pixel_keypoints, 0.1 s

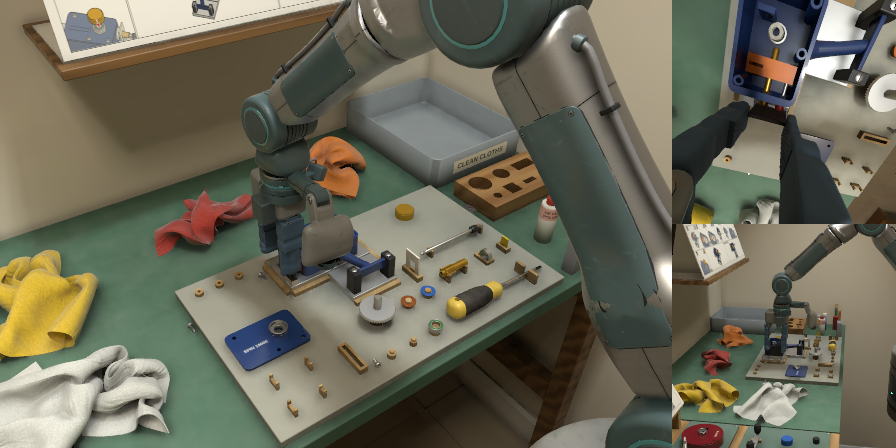R -72 60 947, 0 80 60, 57 50 -66, 43. Base. Camera 695, 0 -80 -60

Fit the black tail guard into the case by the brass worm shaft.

R448464502443545500462575504 B500500500
